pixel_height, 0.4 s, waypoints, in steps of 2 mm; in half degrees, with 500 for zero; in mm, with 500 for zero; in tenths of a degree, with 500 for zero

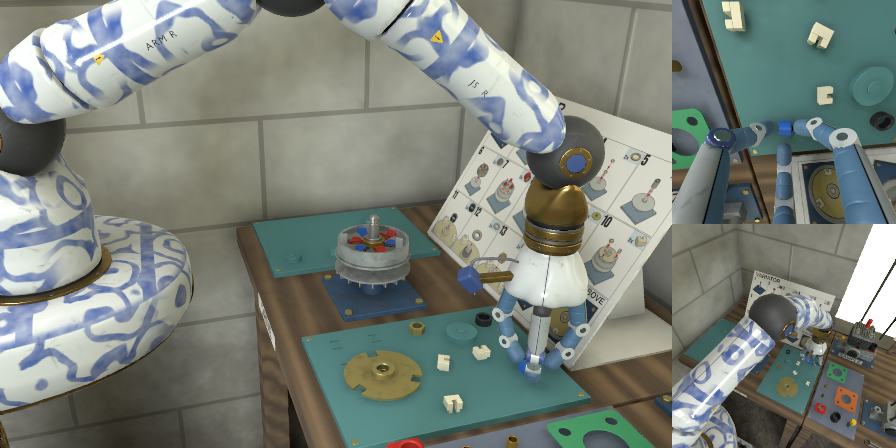R 231 434 603, 0 100 0, 35 0 94, 26, tips 0 -21 147, 19 11 147, -18 11 147. Base. Camera 1265, 0 40 92, 100 0 0

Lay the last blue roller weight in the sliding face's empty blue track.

R533361414500500500498t500502500i499500499m501499500 B500500500
